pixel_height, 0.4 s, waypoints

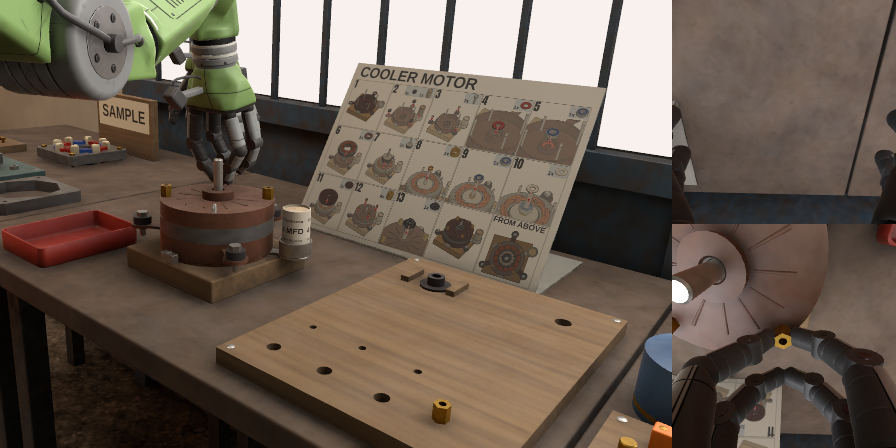R -143 205 885, 9 98 15, -84 0 54, 7, tips 18 -12 147, 18 11 146, -18 5 145, -18 -5 145. L -206 182 1109, 0 100 0, -78 0 62, 126, tips 19 86 139, 18 -86 139, -18 -86 139, -18 86 139. Base. Camera 307, 2 30 95, 100 -6 0

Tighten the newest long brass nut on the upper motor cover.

R231171102499609501493t500514494i500480491m500483492r500517492 L213126125500500501500t500501500i500499500m500501500r500500500 B500500500
